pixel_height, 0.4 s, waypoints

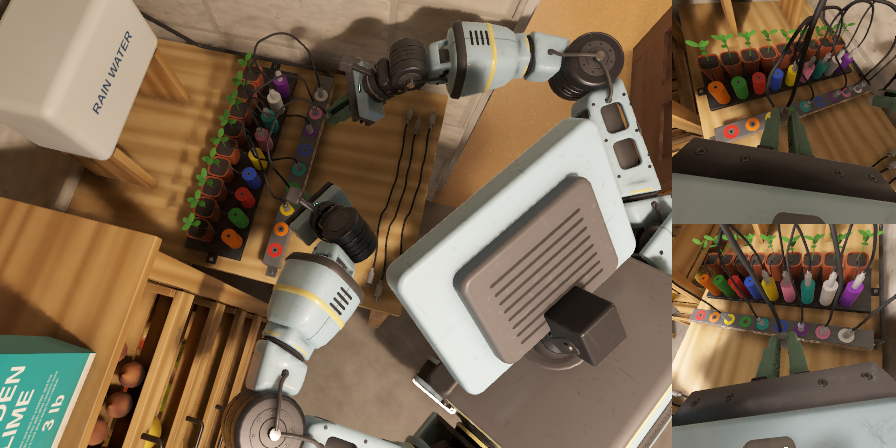R -53 877 480, -70 71 -9, -12 0 99, 12. L -123 855 288, -52 66 54, 72 0 70, 12. Base. Camera 1030, -5 96 26, 100 5 0

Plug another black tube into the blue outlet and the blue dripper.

R313131108500519525488 L265186129513481515488
